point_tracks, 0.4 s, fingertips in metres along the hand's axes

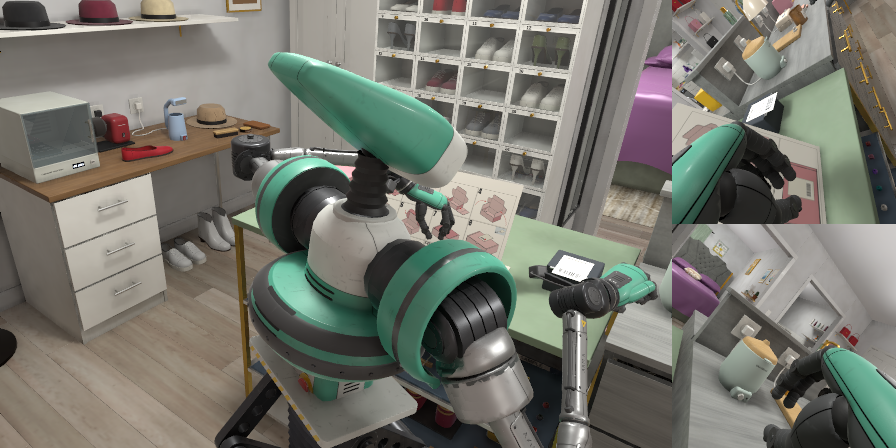R 564 146 997, 55 53 64, 65 -75 6, 24, tips 15 27 125, 24 67 125, 6 66 125, -10 40 67, -21 39 59. L 249 26 1297, 15 90 41, -96 4 28, 14, tips 15 -33 125, 21 -61 125, 4 -61 125, -12 -62 121, -28 -64 109. Base. Camera 1594, 3 -90 -44
0: (613.8, 269.0, 0.920)
1: (619.4, 307.2, 0.995)
2: (633.5, 289.7, 0.998)
3 thumb: (0.015, 0.027, 0.125)
4 index: (0.024, 0.067, 0.125)
5 middle: (0.006, 0.066, 0.125)
6 ring: (-0.010, 0.040, 0.067)
7 little: (-0.021, 0.039, 0.059)
10: (430.3, 189.1, 1.248)
11: (427.2, 233.4, 1.302)
12: (440.8, 233.0, 1.293)
13 thumb: (0.015, -0.033, 0.125)
14 index: (0.021, -0.061, 0.125)
15 middle: (0.004, -0.061, 0.125)
16 ring: (-0.012, -0.062, 0.121)
17 little: (-0.028, -0.064, 0.109)
base: (0.000, 0.000, 0.000)

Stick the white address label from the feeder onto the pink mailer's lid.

0: (614.1, 269.1, 0.920)
1: (619.6, 307.3, 0.996)
2: (633.7, 289.9, 0.999)
4 index: (0.024, 0.066, 0.125)
10: (430.6, 189.2, 1.249)
11: (427.5, 233.5, 1.303)
12: (441.0, 233.1, 1.293)
13 thumb: (0.015, -0.032, 0.124)
15 middle: (0.004, -0.061, 0.126)
base: (0.019, -0.037, 0.223)
